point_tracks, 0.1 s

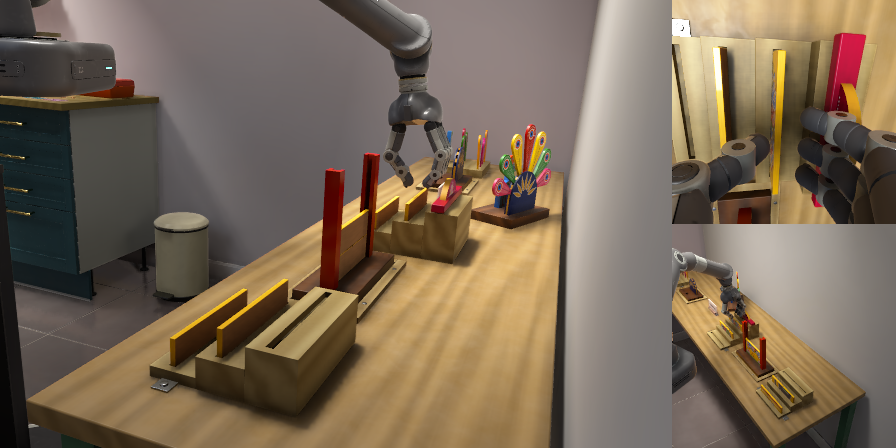R 178 -102 1254, 10 97 21, 93 -1 -37, 25, tips 0 -25 176, 30 23 179, 0 23 178, -30 23 178. Base. Camera 386, 6 -96 -28
0: (414.5, 118.2, 1.229)
1: (407.9, 175.4, 1.262)
2: (428.8, 174.5, 1.245)
3: (0.000, -0.025, 0.176)
4: (0.030, 0.023, 0.179)
5: (0.000, 0.023, 0.178)
6: (-0.030, 0.023, 0.178)
base: (0.000, 0.000, 0.000)

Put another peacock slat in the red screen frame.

0: (413.9, 124.6, 1.231)
1: (407.7, 181.6, 1.265)
2: (428.6, 180.6, 1.248)
3: (0.000, -0.026, 0.176)
6: (-0.030, 0.022, 0.178)
